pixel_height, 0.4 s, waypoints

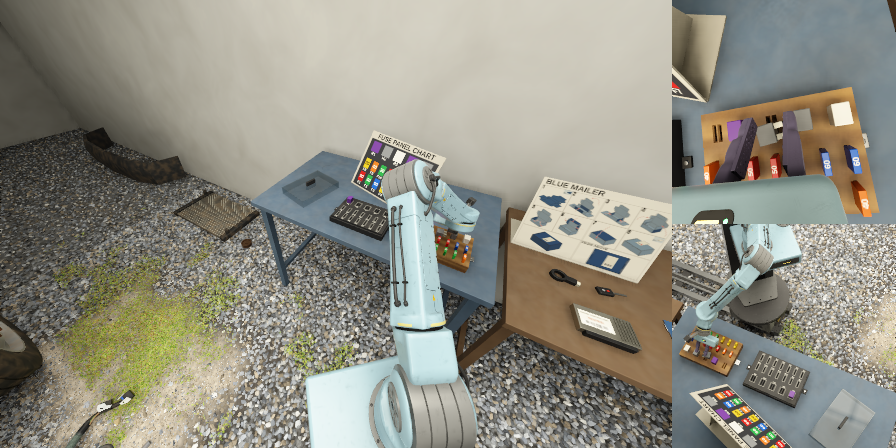R 469 614 655, 35 72 60, 86 0 -50, 32. Base. Head -12 43. Camera 713, 0 68 73, 100 0 0

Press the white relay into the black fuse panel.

R472233088 B500500500 E501500
